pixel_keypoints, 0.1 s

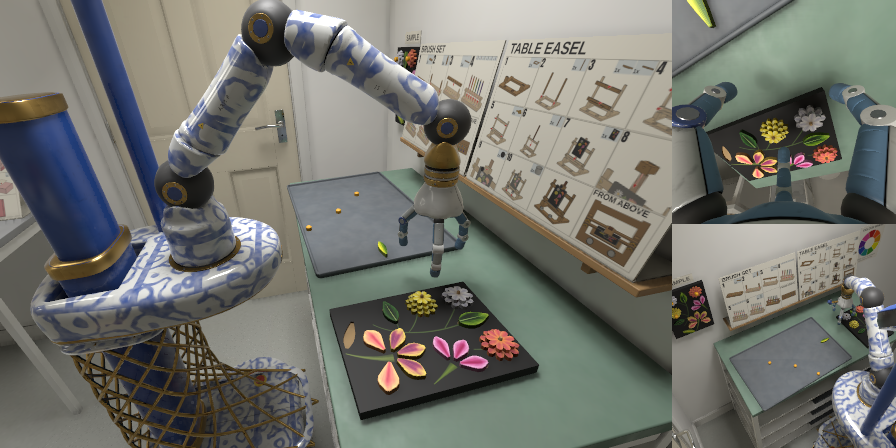R 196 53 648, 5 87 49, 76 28 -59, 113, tips 0 -65 147, 55 32 147, -56 32 147. Base. Camera 470, -6 -87 -49

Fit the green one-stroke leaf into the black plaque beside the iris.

R594452521564518512616546527t500505500i490494500m509495500 B500500500
